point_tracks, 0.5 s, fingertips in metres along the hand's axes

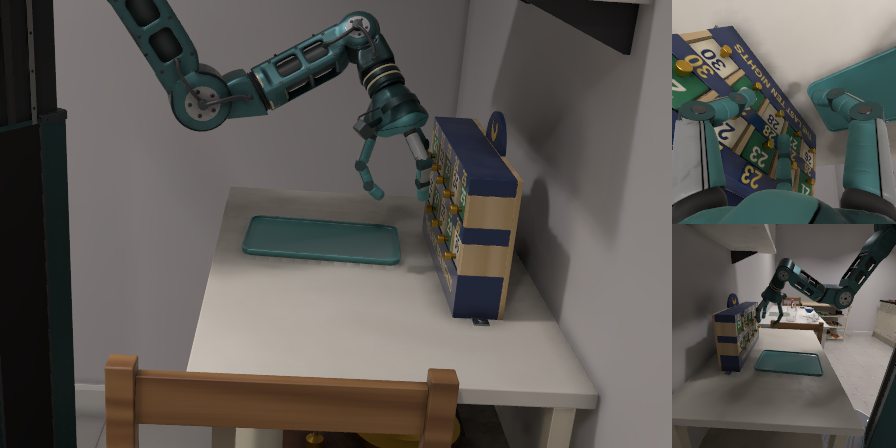R 111 -59 1410, 19 93 32, -43 -22 87, 74, tips 0 -46 152, 39 22 152, -39 22 152. Base. Camera 583, 7 -93 -35
0: (393.0, 111.2, 1.372)
1: (421.3, 190.7, 1.370)
2: (391.3, 180.0, 1.451)
3 thumb: (0.000, -0.046, 0.152)
4 index: (0.039, 0.022, 0.152)
5 middle: (-0.039, 0.022, 0.152)
base: (0.000, 0.000, 0.000)

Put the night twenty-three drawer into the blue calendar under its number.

0: (333.0, 98.3, 1.361)
1: (364.2, 179.6, 1.351)
2: (332.1, 167.5, 1.449)
3 thumb: (0.000, -0.055, 0.152)
4 index: (0.047, 0.027, 0.152)
5 middle: (-0.047, 0.027, 0.152)
